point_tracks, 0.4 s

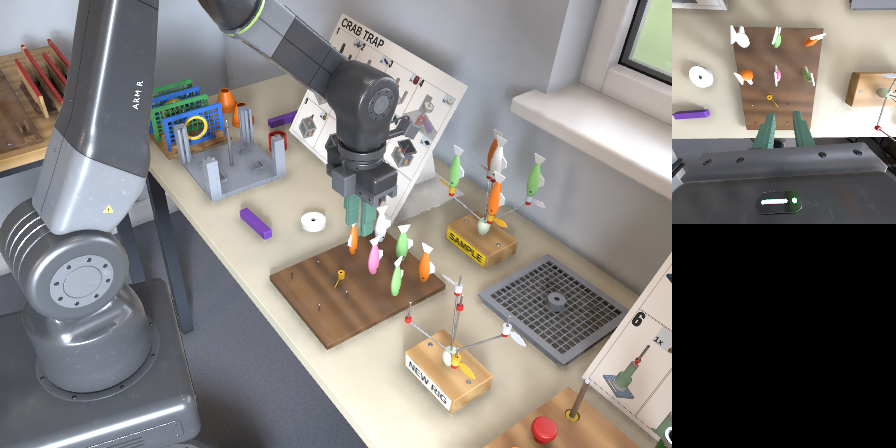R 37 -3 979, 0 78 63, 63 49 -60, 25. Base. Camera 1548, 1 -77 -64
0: (360.7, 158.0, 0.903)
1: (349.3, 214.5, 0.993)
2: (367.7, 228.2, 0.966)
base: (0.000, 0.000, 0.000)

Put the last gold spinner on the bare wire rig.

0: (343.8, 171.8, 0.951)
1: (332.3, 225.1, 1.039)
2: (352.4, 236.8, 1.016)
